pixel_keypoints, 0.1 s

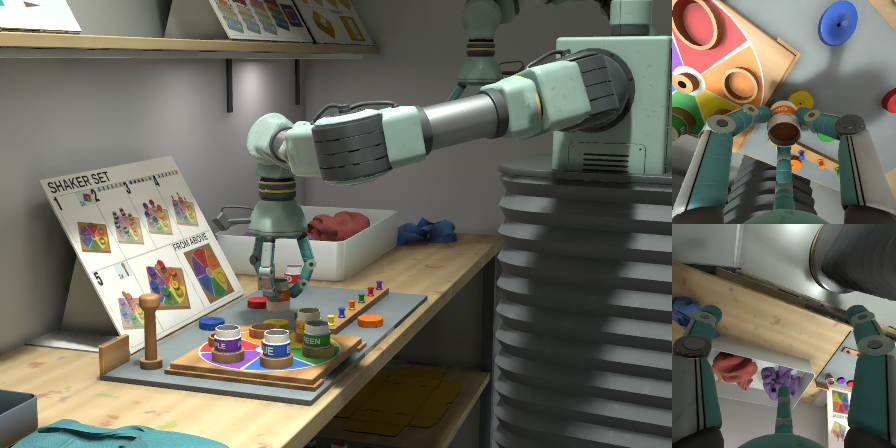R 302 -203 2087, 0 99 16, -50 14 -86, 142, tips 0 -82 147, 71 41 147, -71 41 147. L -93 106 1589, 0 99 17, -68 -12 72, 32, tips 0 24 146, 21 -12 146, -21 -12 146. Base. Camera 447, 0 -99 -16

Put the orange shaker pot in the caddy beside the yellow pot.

R642270500655352500626359500 L430494468424604465439610472t500486494i481510491m518510491 B500500500
